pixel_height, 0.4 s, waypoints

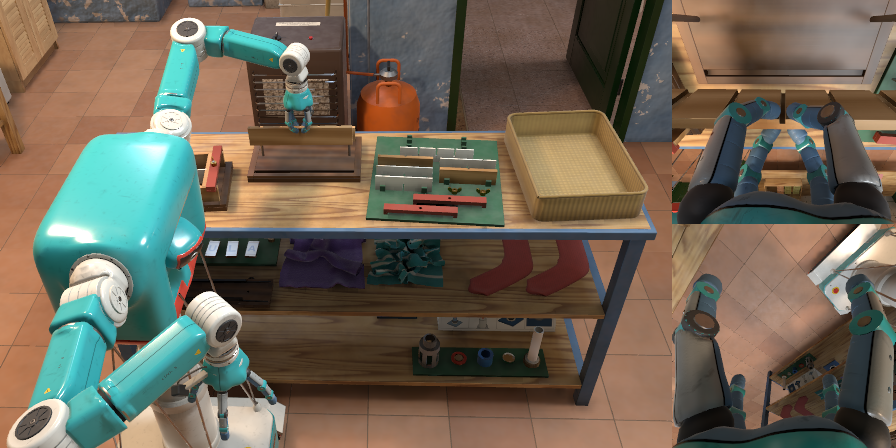R -225 1027 719, 0 100 0, 5 0 100, 126, tips 0 -73 123, 72 0 123, 0 72 123, -72 0 123. L -141 1058 1651, 0 100 1, 74 0 67, 13, tips 0 13 123, 14 0 122, 0 -14 123, -14 0 123. Base. Camera 1240, -2 65 76, 100 4 0

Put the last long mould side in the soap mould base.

Ri500500500r500500500 L301143124499500499487t500475483i467500474m500535472r534500473 B500500500
